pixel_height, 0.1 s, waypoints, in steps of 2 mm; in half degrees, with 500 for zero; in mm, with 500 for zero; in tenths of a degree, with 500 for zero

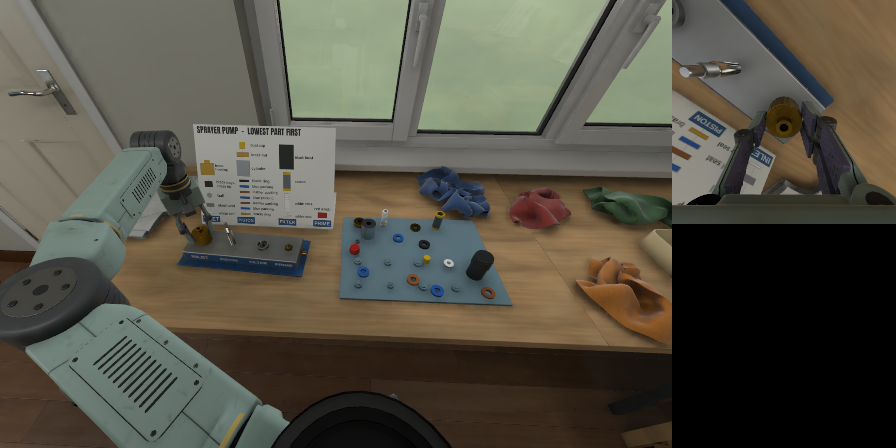R -371 510 505, 0 100 0, -80 0 -59, 43. Base. Camera 1320, 0 69 72, 100 0 0

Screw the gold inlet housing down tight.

R199230405500536500489 B500500500
